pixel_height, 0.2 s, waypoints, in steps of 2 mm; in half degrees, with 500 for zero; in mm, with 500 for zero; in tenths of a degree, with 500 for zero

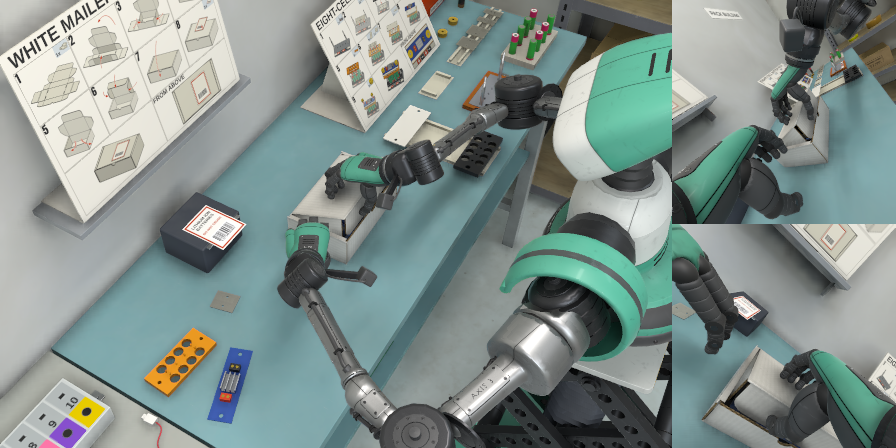R 15 1112 1038, -20 97 12, -84 -23 49, 55, tips 15 12 124, 21 81 125, 4 83 125, -12 78 121, -27 78 109. L -38 1106 894, 3 93 37, -2 37 -93, 59, tips 15 -10 124, 21 -84 125, 4 -84 125, -13 -85 122, -27 -83 111. Base. Camera 2062, -1 75 66, 100 1 0

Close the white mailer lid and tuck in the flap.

R347201474499500499485t500508499i500497500m500496500r500500500l500500500 L319255478500500500499t500501500i500500500m500501500r500499500l500497499 B500500500
